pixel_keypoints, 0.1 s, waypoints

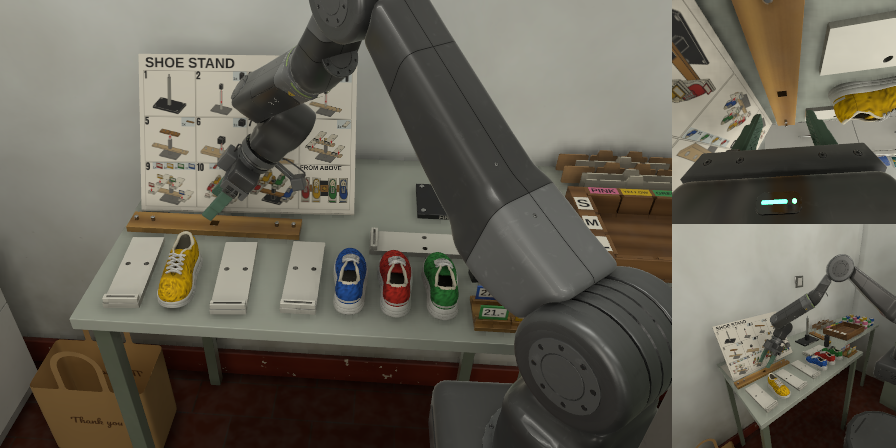R -223 -42 1105, -64 58 50, -7 60 -79, 62. Base. Camera 687, 0 -80 -60

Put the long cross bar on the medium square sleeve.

R417408505384452502375487506 B500500500
